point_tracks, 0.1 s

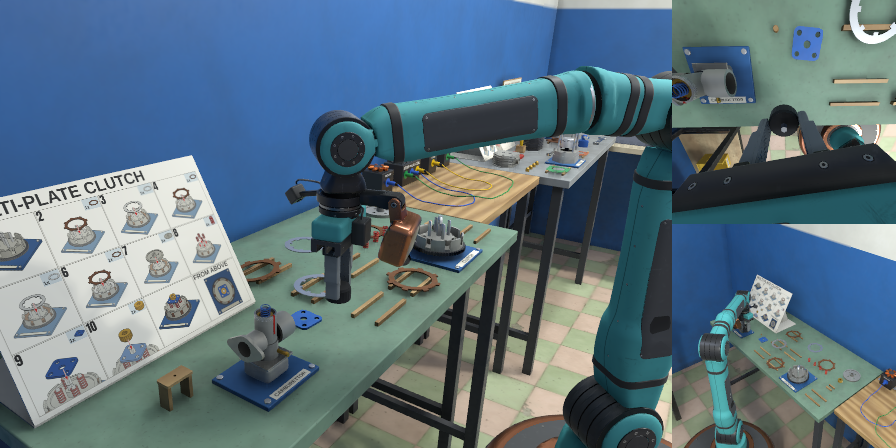R 4 95 841, -2 94 34, 37 -31 88, 39. Camera 494, 2 -94 -34
0: (339.1, 210.8, 0.799)
1: (330.5, 291.5, 0.815)
2: (344.1, 276.0, 0.866)

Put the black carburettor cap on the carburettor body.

0: (308.2, 201.8, 0.756)
1: (303.7, 286.2, 0.775)
2: (310.7, 272.0, 0.820)
